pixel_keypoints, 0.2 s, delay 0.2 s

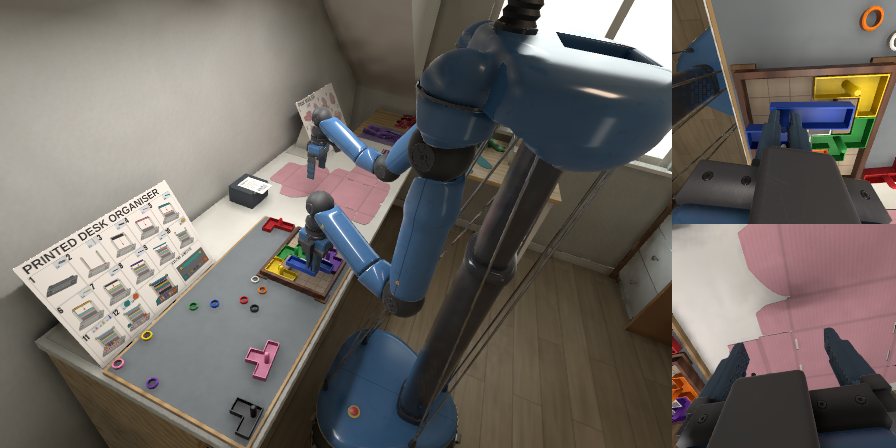R -80 -218 1458, -12 78 61, 39 -53 75, 94. L -70 123 1090, -12 78 61, -80 -44 41, 13. Base. Camera 869, 12 -78 -61

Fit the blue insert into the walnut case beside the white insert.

R482378500 L483519517477560513481565519 B500500500
